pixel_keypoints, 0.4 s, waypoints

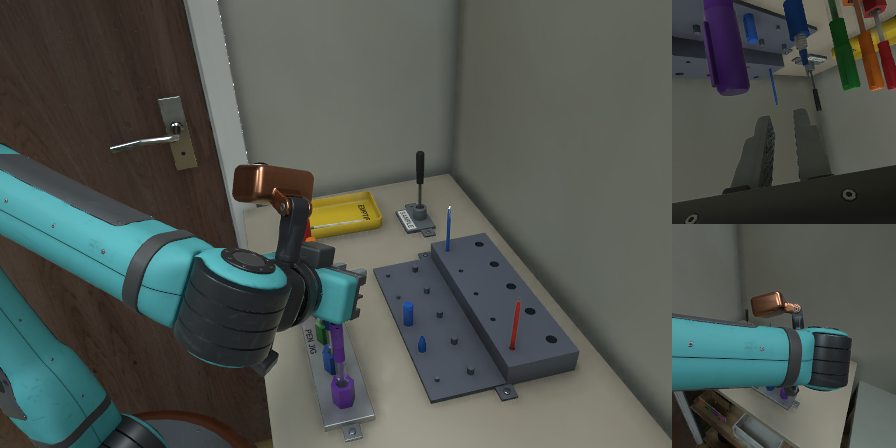R 15 62 661, 46 -4 88, -87 -22 45, 18. Camera 597, -8 -83 -56

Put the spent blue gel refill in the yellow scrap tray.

R414638536501590494478572502
